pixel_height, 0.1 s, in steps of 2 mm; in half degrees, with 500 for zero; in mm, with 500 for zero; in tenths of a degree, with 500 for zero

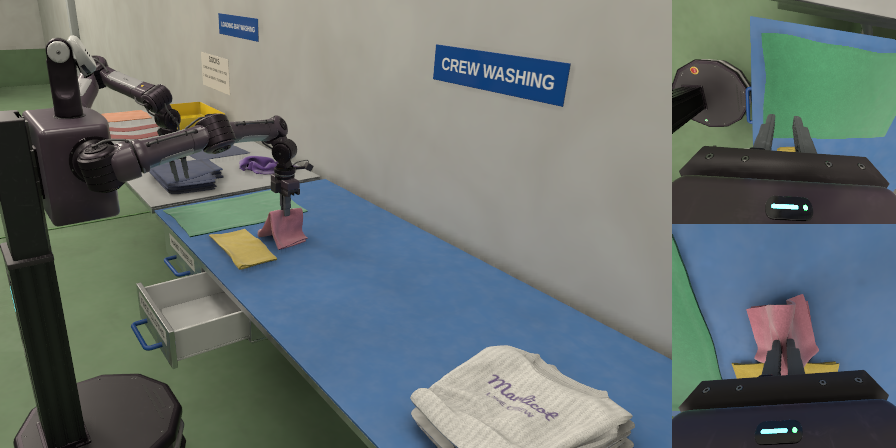R -152 707 1762, 0 100 1, 58 0 -82, 8. L -525 638 1902, 12 99 8, 83 -14 54, 25. Base. Camera 1629, 1 39 92, 100 -2 0

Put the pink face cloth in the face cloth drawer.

R281206472499501500496 L180175496500500500500 B500500500
